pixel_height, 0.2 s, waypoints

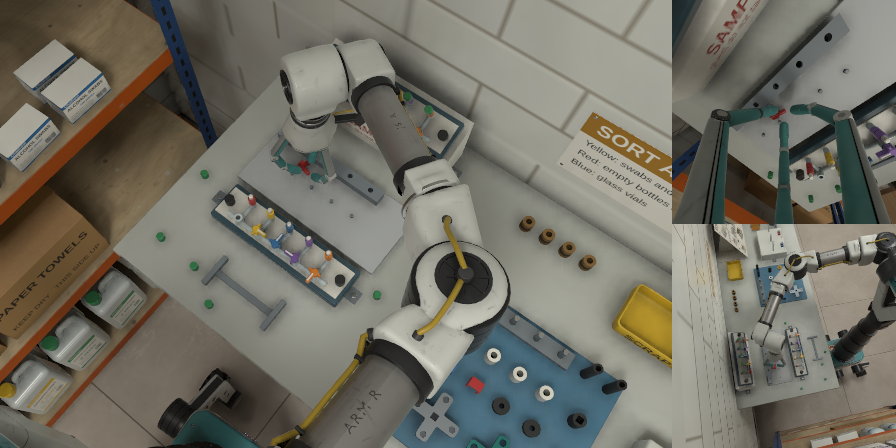R -46 963 506, -6 100 7, -35 5 -94, 22, tips 0 -18 200, 15 9 200, -15 9 199. Base. Camera 1006, 0 92 38, 100 0 0

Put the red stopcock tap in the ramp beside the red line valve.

R308171027500500500501t500500500i500500500m499501500 B500500500
